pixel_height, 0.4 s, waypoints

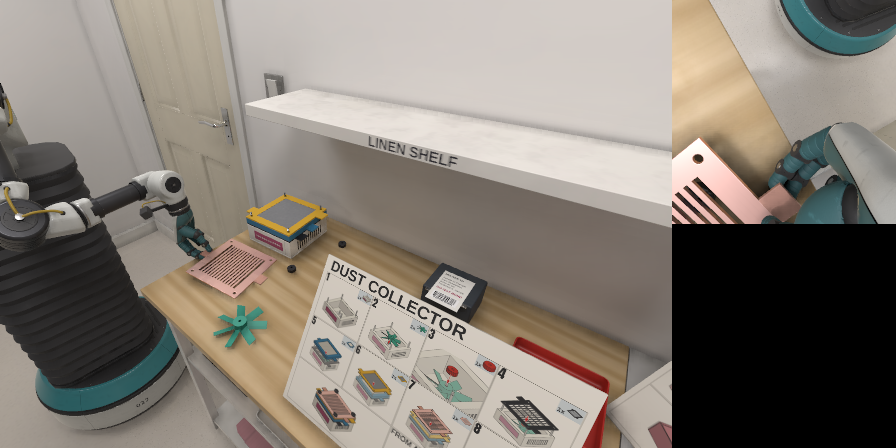R -398 618 791, 73 65 -21, -63 76 18, 20, tips 15 29 124, 24 64 125, 6 63 125, -10 40 65, -22 39 59. Base. Camera 647, -1 55 83, 100 1 0

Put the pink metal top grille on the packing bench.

R197248031500500500502t500499500i500499500m500505502r500500501l500500501
